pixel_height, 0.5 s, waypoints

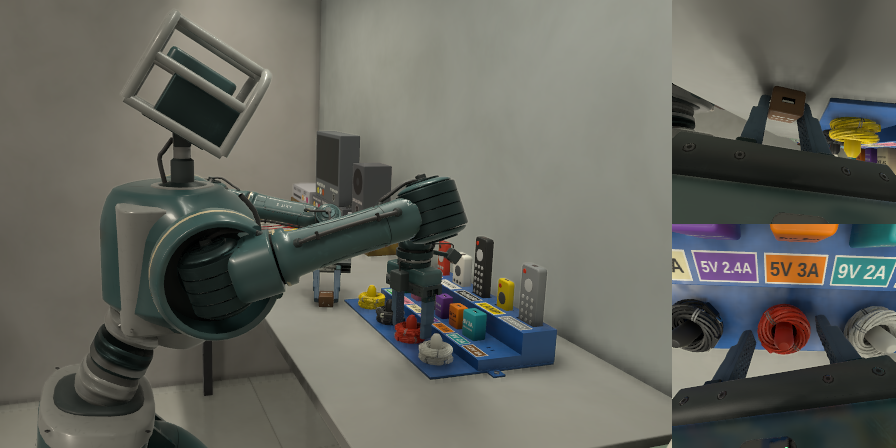R 155 434 1216, 1 100 1, 55 0 -84, 72. L -12 450 1442, 0 71 -70, 100 0 0, 33. Base. Camera 463, 0 19 98, 100 -2 0

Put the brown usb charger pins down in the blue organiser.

R411314052500499500500 L321287035505504499467 B500500500
